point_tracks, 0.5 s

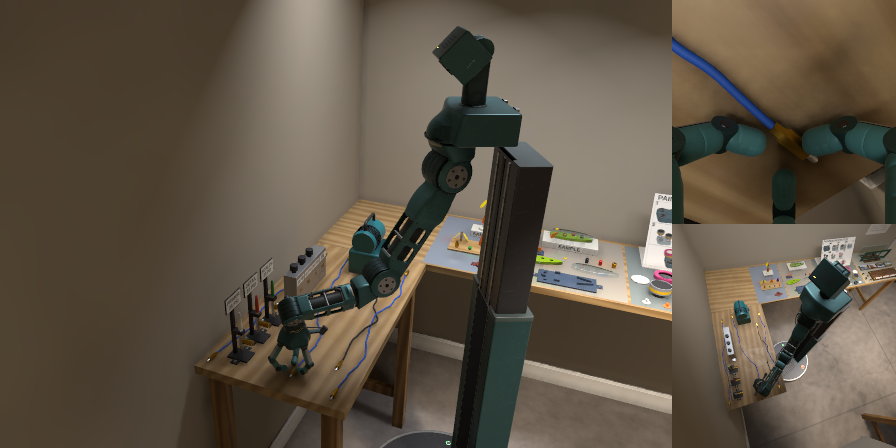R -129 429 1618, -8 94 34, -13 32 -94, 30, tips 0 -23 136, 20 12 136, -20 12 136. Base. Camera 1930, 1 -90 -43
0: (293.3, 333.1, 1.578)
1: (292.9, 363.9, 1.642)
2: (289.3, 373.6, 1.595)
3: (0.000, -0.023, 0.136)
4: (0.020, 0.012, 0.136)
5: (-0.020, 0.012, 0.136)
base: (0.000, 0.000, 0.000)

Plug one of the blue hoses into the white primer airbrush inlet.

0: (293.7, 317.5, 1.572)
1: (291.8, 352.9, 1.619)
2: (285.6, 359.5, 1.572)
